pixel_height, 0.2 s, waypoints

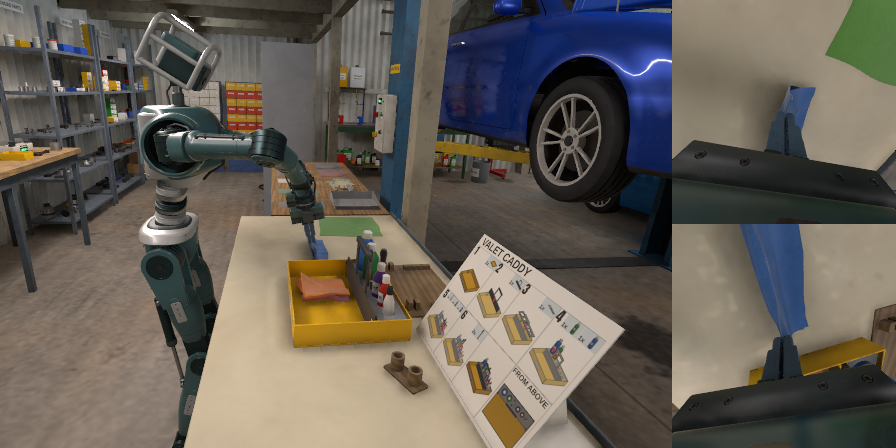R -65 490 1307, 18 98 2, 97 -18 16, 2. L -103 492 1507, 17 98 3, 97 -18 17, 2. Base. Camera 588, 1 31 95, 100 -4 0

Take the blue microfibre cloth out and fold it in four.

R307241088501500493498 L301223087501500493498 B500500500
